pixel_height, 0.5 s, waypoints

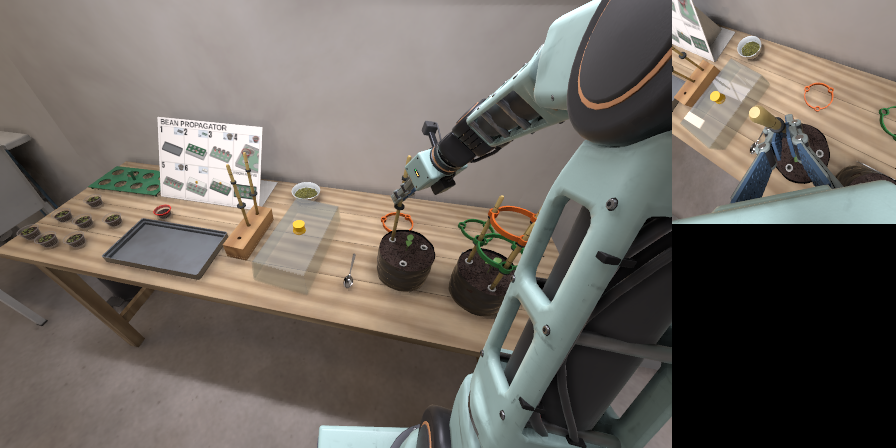R 164 432 561, -25 85 47, 88 0 47, 8. Base. Camera 690, 0 69 73, 100 0 0

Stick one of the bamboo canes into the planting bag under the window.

R397210207500500500492
